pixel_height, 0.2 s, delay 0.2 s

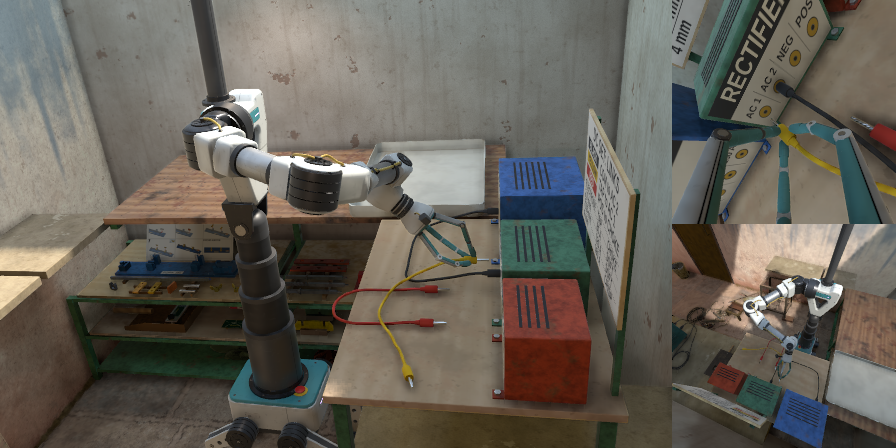R 252 807 1404, 72 67 -16, -66 74 14, 15, tips 0 -12 198, 14 7 199, -12 7 199. Base. Camera 867, -5 43 90, 99 11 0

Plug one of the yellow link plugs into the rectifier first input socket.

R471258055500500499501t500516494i468487485m530487486 B500500500
